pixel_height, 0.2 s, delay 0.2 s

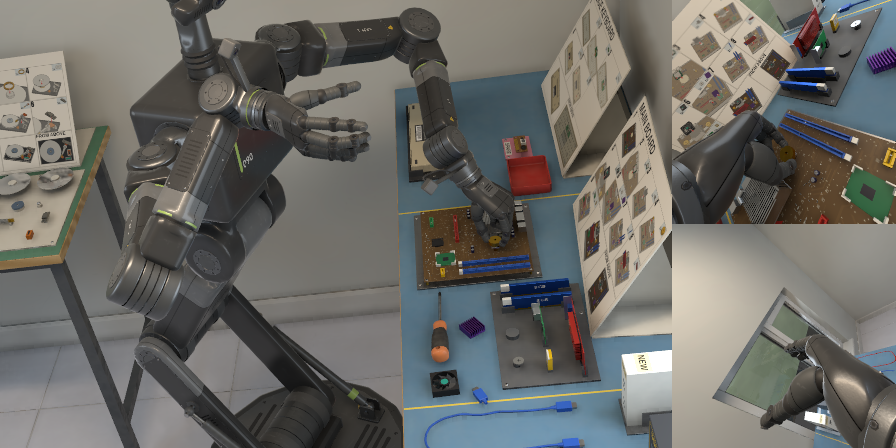R -97 783 1345, 100 -1 6, 6 5 -100, 96, tips 15 -12 123, 21 106 124, 4 106 125, -13 107 122, -28 104 102. L 109 1390 1774, 0 100 1, -82 0 58, 9, tips 16 -30 124, 15 -65 125, 6 -43 66, -9 -40 59, -21 -40 54. Base. Camera 1435, -10 59 80, 99 16 0

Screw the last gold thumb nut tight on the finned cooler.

R356107651500500500500 L494238046498550500501t500501500i500499500m500500501r500500501l500501500 B500500500
